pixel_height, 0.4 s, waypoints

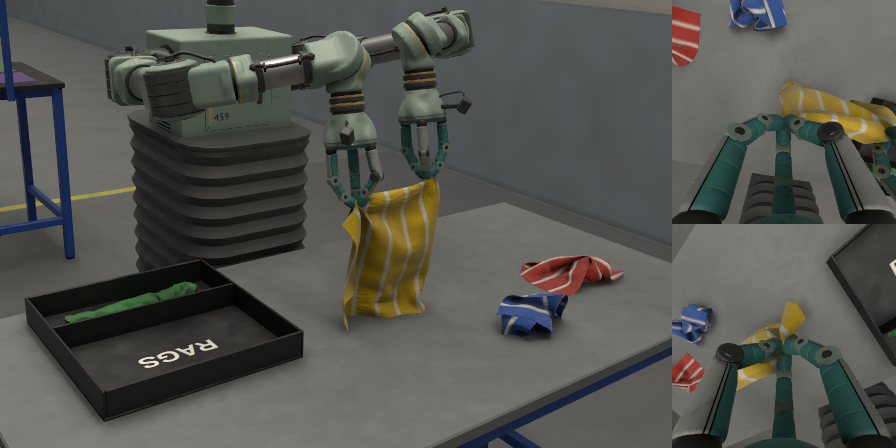R 51 422 1288, 13 97 -18, -82 21 53, 1, tips 0 -10 145, 6 2 145, -7 4 146. L 181 396 1393, 13 98 -18, -16 -15 -98, 0, tips 0 7 146, 7 -5 147, -6 -4 147. Base. Camera 655, 1 34 94, 100 -4 0

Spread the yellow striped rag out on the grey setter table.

R340213195500501500525t500521487i472485475m530483474 L408185217505498503533t500475483i470519473m530518473 B500500500
